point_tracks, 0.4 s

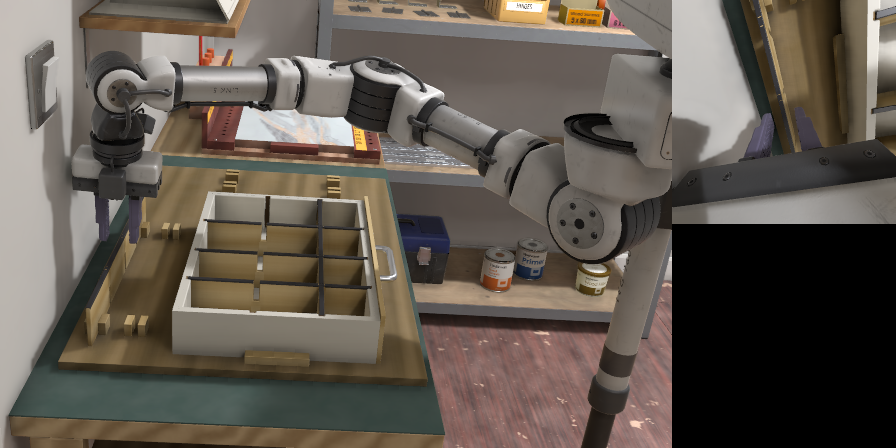R -304 11 1178, -12 85 51, 99 9 7, 30. Base. Camera 602, 7 -91 -41
0: (116.7, 154.4, 1.117)
1: (100.1, 229.1, 1.176)
2: (136.2, 232.4, 1.180)
base: (0.000, 0.000, 0.000)

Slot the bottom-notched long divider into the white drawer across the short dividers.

0: (118.0, 190.5, 1.144)
1: (101.6, 261.9, 1.204)
2: (137.0, 264.9, 1.208)
